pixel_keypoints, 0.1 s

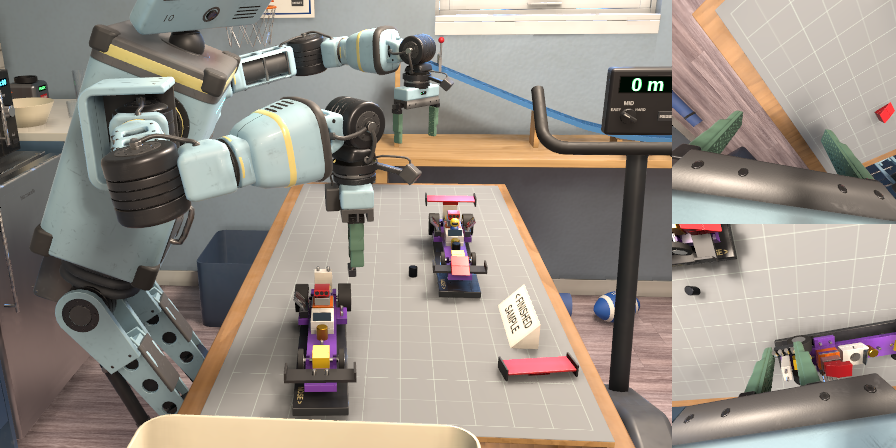R 31 47 1090, 3 94 34, 5 34 -94, 28. L 199 -223 1750, 2 94 34, -78 23 -59, 110. Base. Camera 528, -1 -94 -34

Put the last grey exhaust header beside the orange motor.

R511447458512553458513570461 L579294500 B500500500
